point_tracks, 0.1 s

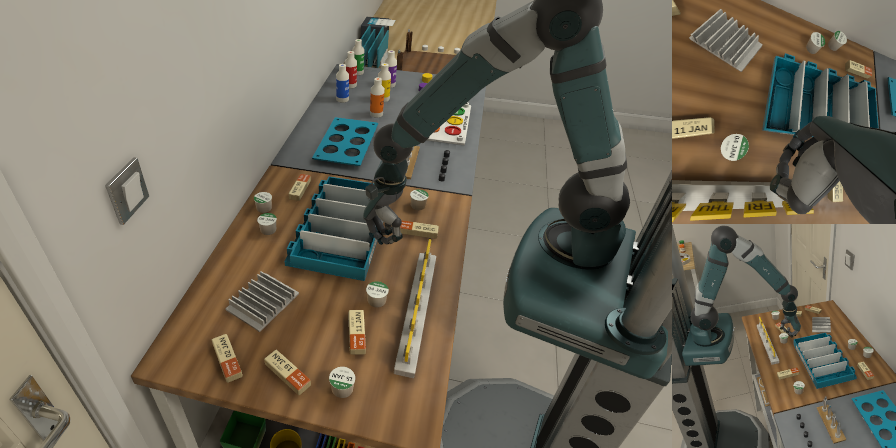R 121 46 1105, 40 90 18, -52 6 85, 0, tips 18 38 104, 20 53 106, 6 43 73. Base. Camera 866, -1 -76 -65
0: (369.6, 193.7, 1.084)
1: (393.8, 244.2, 1.097)
2: (388.1, 244.4, 1.114)
3: (0.018, 0.038, 0.104)
4: (0.020, 0.053, 0.106)
5: (0.006, 0.043, 0.073)
base: (0.000, 0.000, 0.000)

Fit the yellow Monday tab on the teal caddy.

0: (372.0, 209.5, 1.045)
1: (401.6, 258.3, 1.064)
2: (394.7, 259.0, 1.080)
3: (0.018, 0.037, 0.107)
4: (0.019, 0.057, 0.108)
5: (0.005, 0.044, 0.074)
